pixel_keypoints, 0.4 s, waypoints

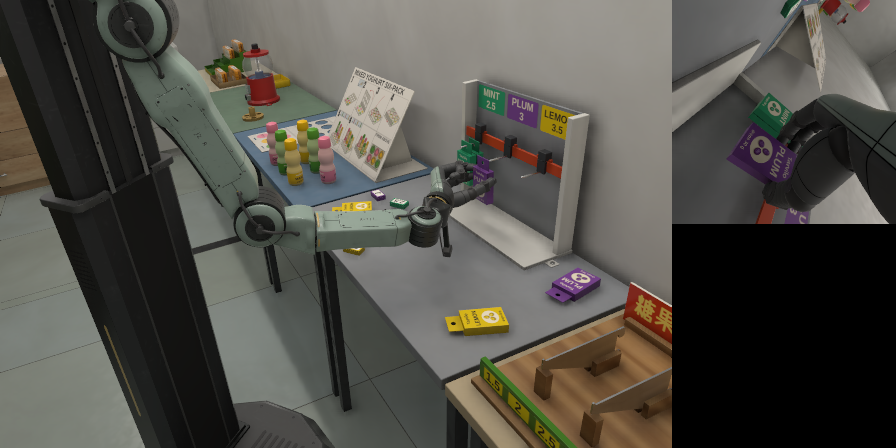R 346 -113 1291, 90 -36 25, -40 -42 82, 51, tips 19 19 149, 31 89 150, 8 89 150, -13 51 67. Base. Camera 715, -10 -87 -48

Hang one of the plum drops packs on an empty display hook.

R606450502655432509641419499t500511499i499495499m500495499r500499501
